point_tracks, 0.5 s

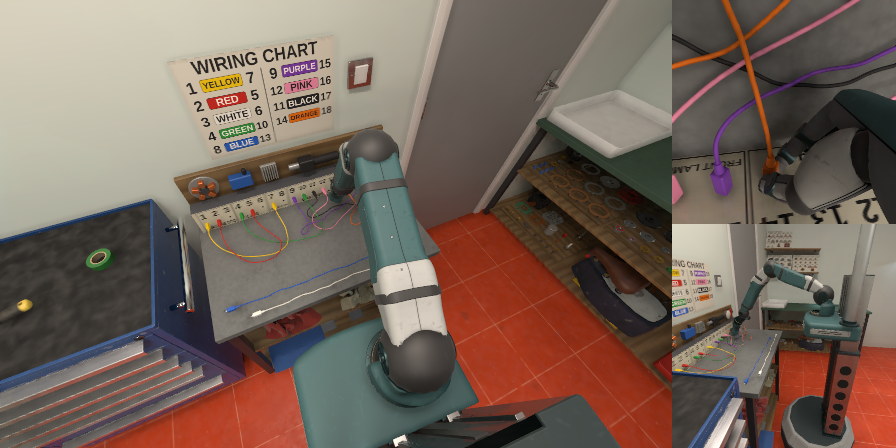R 24 -157 1092, 19 -55 81, -45 68 57, 0, tips 17 38 124, 17 58 126, 6 45 62. Base. Camera 828, 0 -60 -80
0: (335.3, 198.4, 0.994)
1: (342.0, 182.3, 1.086)
2: (339.7, 186.0, 1.097)
3: (0.017, 0.038, 0.124)
4: (0.017, 0.058, 0.126)
5: (0.006, 0.045, 0.062)
base: (0.000, 0.000, 0.000)

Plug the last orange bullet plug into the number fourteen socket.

0: (335.2, 199.4, 0.987)
1: (342.0, 182.4, 1.077)
2: (339.3, 186.8, 1.090)
3: (0.017, 0.033, 0.124)
4: (0.017, 0.063, 0.126)
base: (0.001, 0.000, 0.001)
